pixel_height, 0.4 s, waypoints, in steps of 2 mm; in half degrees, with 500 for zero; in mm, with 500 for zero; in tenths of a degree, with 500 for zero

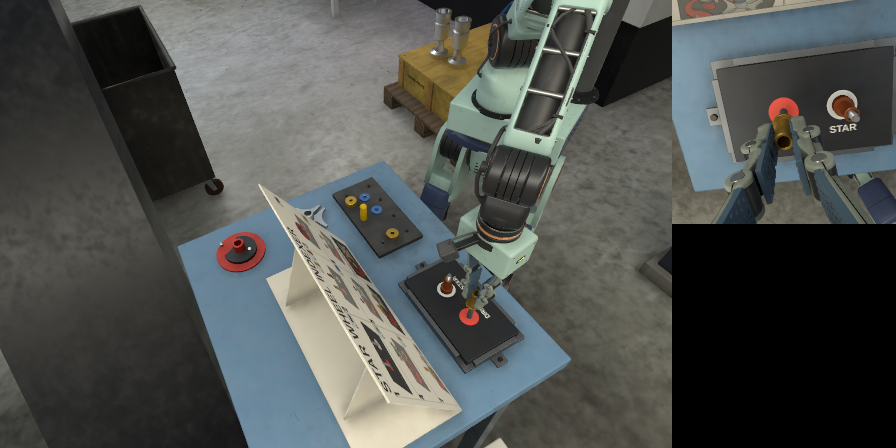R 199 668 402, 0 100 0, -58 0 81, 15. Base. Camera 1655, -5 76 65, 100 7 0

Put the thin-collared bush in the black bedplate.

R472303475500500500485 B500500500
